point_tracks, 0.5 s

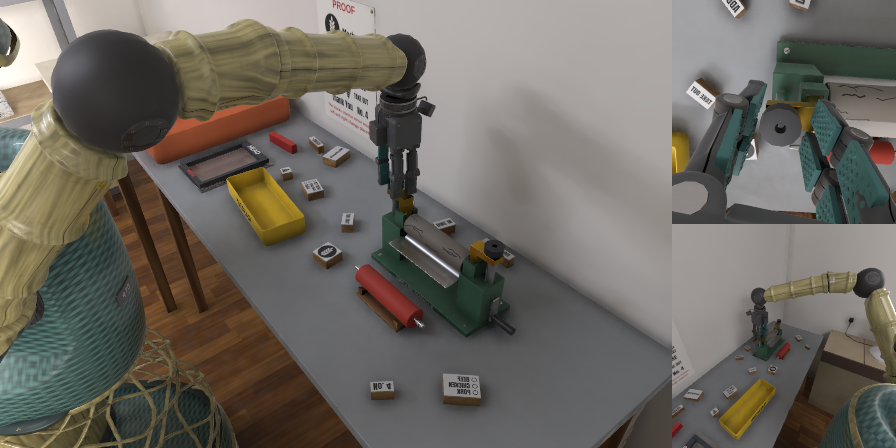R 116 -82 990, 6 78 62, 37 56 -74, 40. Camera 722, -6 -79 -61
0: (396.9, 122.5, 0.916)
1: (388.9, 171.8, 1.013)
2: (403.3, 187.7, 0.968)

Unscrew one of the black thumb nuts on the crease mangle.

0: (396.5, 121.7, 0.917)
1: (404.9, 171.7, 1.008)
2: (386.3, 186.1, 0.974)
